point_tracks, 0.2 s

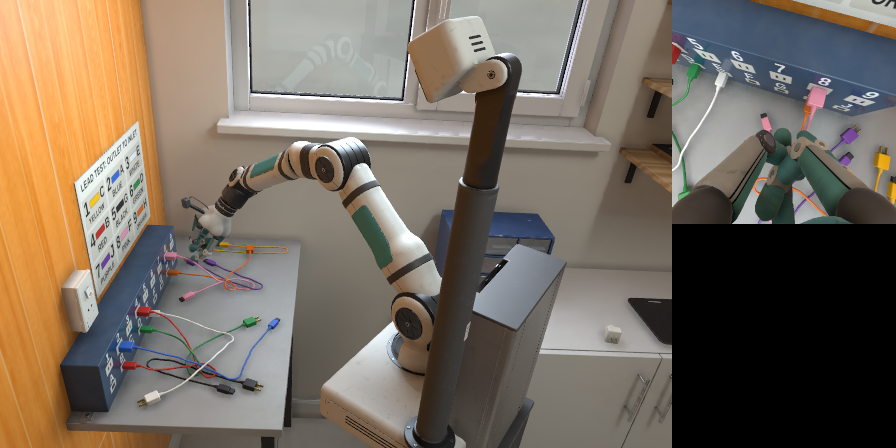R -404 76 1507, -63 75 20, 40 9 91, 22, tips 0 23 110, -23 9 81, 14 20 147, 4 -8 128, -23 -7 147. Base. Camera 944, 5 -88 -48
0: (215.9, 217.8, 1.483)
1: (186.2, 249.7, 1.488)
2: (195.8, 250.3, 1.526)
3: (0.000, 0.023, 0.110)
4: (-0.023, 0.009, 0.081)
5: (0.014, 0.020, 0.147)
6: (0.004, -0.008, 0.128)
7: (-0.023, -0.007, 0.147)
base: (0.000, 0.000, 0.000)

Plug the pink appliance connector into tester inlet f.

0: (215.2, 227.0, 1.491)
1: (191.0, 264.3, 1.485)
2: (199.6, 262.7, 1.532)
3: (0.000, 0.028, 0.100)
4: (-0.020, 0.007, 0.094)
6: (0.008, -0.012, 0.123)
